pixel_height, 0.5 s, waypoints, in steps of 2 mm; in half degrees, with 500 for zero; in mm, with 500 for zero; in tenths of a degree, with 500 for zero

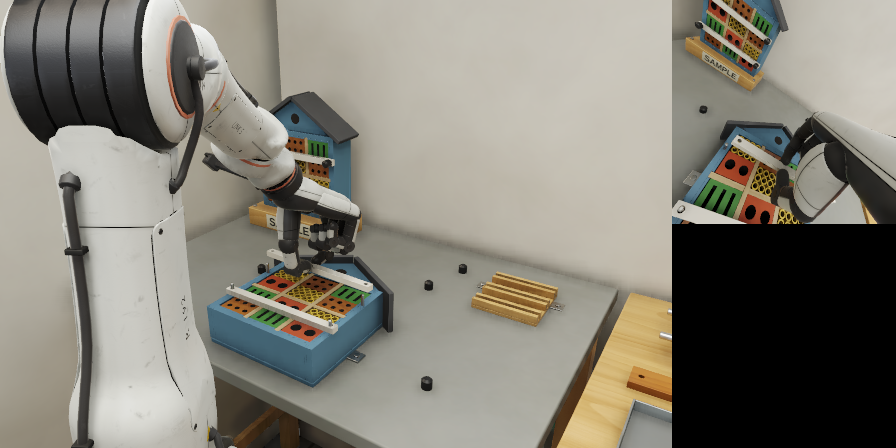R -45 457 872, 1 100 -1, 67 1 74, 1, tips 24 49 155, 26 78 157, 9 64 89, -14 60 80, -31 60 72. Base. Camera 1384, -1 39 92, 100 2 0

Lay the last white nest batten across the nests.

R307272458502487501499t501509497i502492496m500500500r500500500l501500500 B500500500
